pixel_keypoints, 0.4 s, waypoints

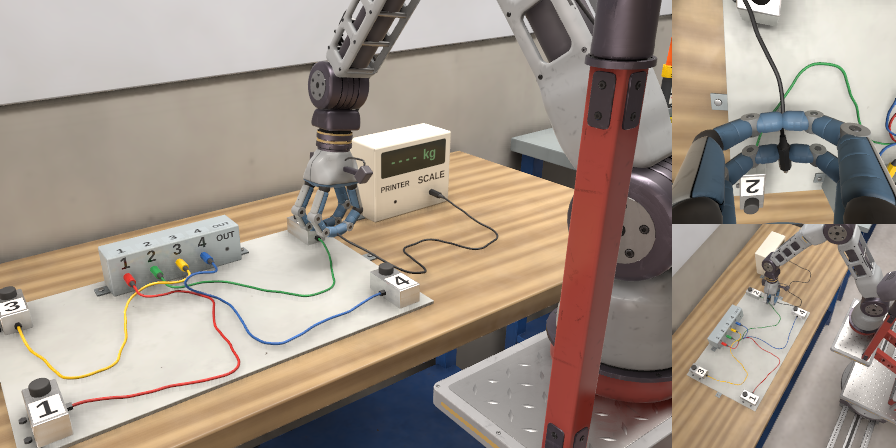R -15 18 1088, -7 95 29, -75 14 -65, 0, tips 18 -7 129, 18 5 130, -18 11 128, -18 -12 129. Camera 1398, -3 -92 -40

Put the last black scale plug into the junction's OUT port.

R428433478426535478413536477t500518486i500472475m500474480r500528479
